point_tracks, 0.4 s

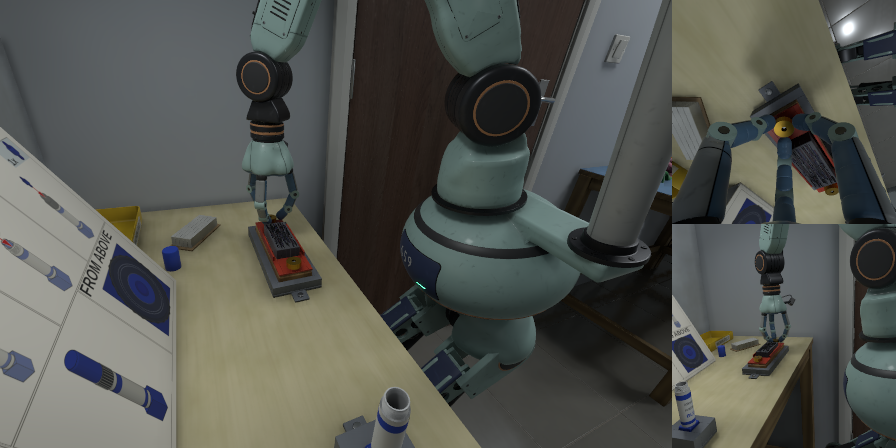R -133 -20 644, -6 89 45, 79 32 -53, 24, tips 0 -20 146, 18 10 147, -17 10 146. Base. Camera 337, 7 -89 -45
0: (267.1, 154.0, 0.590)
1: (261.8, 209.6, 0.655)
2: (276.5, 216.2, 0.632)
3: (0.000, -0.020, 0.146)
4: (0.018, 0.010, 0.147)
5: (-0.017, 0.010, 0.146)
base: (0.000, 0.000, 0.000)

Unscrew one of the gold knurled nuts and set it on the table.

0: (267.0, 152.5, 0.589)
1: (271.0, 207.1, 0.663)
2: (266.9, 216.5, 0.622)
3: (0.000, -0.021, 0.146)
